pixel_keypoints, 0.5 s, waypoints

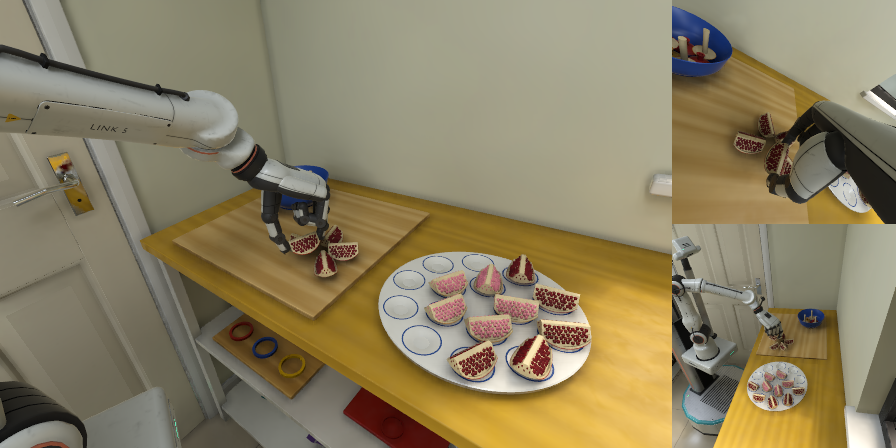R -69 29 722, 9 87 48, 86 -31 41, 36, tips 22 27 176, 21 106 178, 9 62 92, -14 58 82, -30 58 74. Base. Camera 452, -9 -87 -48

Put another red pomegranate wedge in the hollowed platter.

R516418465510507475529499461t501507499i501493499m500502498r499503497l500502498 B500500500
